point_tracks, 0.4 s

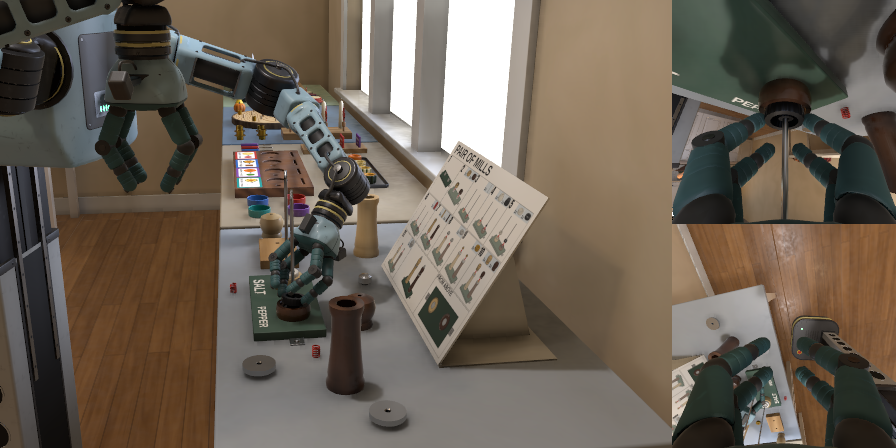R -211 -55 818, -1 95 31, -100 -2 4, 27, tips 18 -22 132, 19 21 131, -19 21 131, -19 -21 131. L -78 110 1202, -44 84 -30, 78 20 -59, 36, tips 18 26 131, 19 -26 131, -19 -18 130, -19 17 130. Base. Camera 542, 1 -95 -31
0: (143.9, 68.5, 0.781)
1: (171.7, 175.2, 0.817)
2: (131.7, 174.4, 0.819)
3: (0.018, -0.022, 0.132)
4: (0.019, 0.021, 0.131)
5: (-0.019, 0.021, 0.131)
6: (-0.019, -0.021, 0.131)
10: (320.7, 228.2, 1.238)
11: (301.4, 292.6, 1.185)
12: (276.7, 284.2, 1.218)
13: (0.018, 0.026, 0.131)
14: (0.019, -0.026, 0.131)
15: (-0.019, -0.018, 0.130)
16: (-0.019, 0.017, 0.130)
base: (0.000, 0.000, 0.000)

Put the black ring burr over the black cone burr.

0: (143.9, 68.5, 0.781)
1: (171.6, 175.1, 0.817)
2: (131.7, 174.3, 0.819)
4: (0.019, 0.021, 0.132)
6: (-0.019, -0.020, 0.130)
10: (318.5, 227.7, 1.233)
11: (297.3, 292.6, 1.190)
12: (279.4, 286.5, 1.214)
13: (0.018, 0.015, 0.128)
14: (0.019, -0.009, 0.126)
15: (-0.019, -0.010, 0.127)
16: (-0.019, 0.009, 0.127)
